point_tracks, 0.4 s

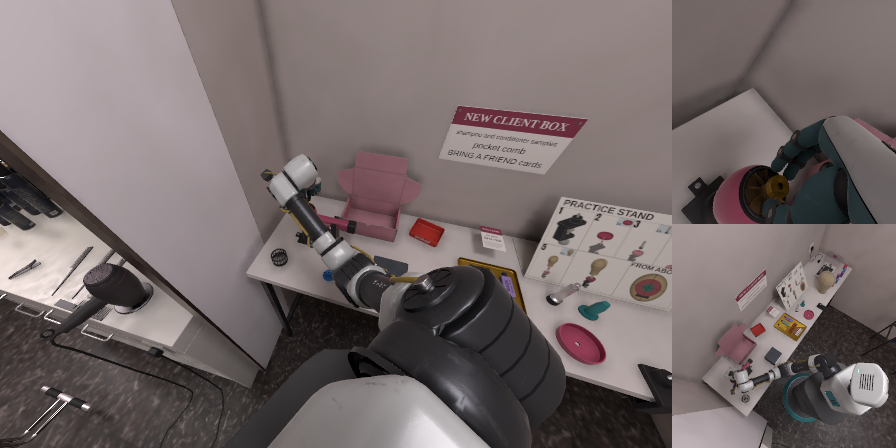R -107 -81 803, -1 68 73, 0 -73 68, 26, tips 15 26 124, 24 67 125, 7 67 125, -10 39 65, -21 39 59. Base. Head -45 47. Camera 738, 0 -68 -73
0: (301.9, 171.9, 0.715)
1: (304.5, 204.6, 0.787)
2: (305.7, 196.2, 0.818)
3: (0.015, 0.026, 0.124)
4: (0.024, 0.067, 0.125)
5: (0.007, 0.067, 0.125)
6: (-0.010, 0.039, 0.065)
7: (-0.021, 0.039, 0.059)
base: (0.000, 0.000, 0.000)
head: (-0.788, 0.817)

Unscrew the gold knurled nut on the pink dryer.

0: (301.5, 171.9, 0.715)
1: (299.5, 202.9, 0.794)
2: (310.3, 197.8, 0.813)
6: (-0.010, 0.040, 0.065)
head: (-0.785, 0.814)
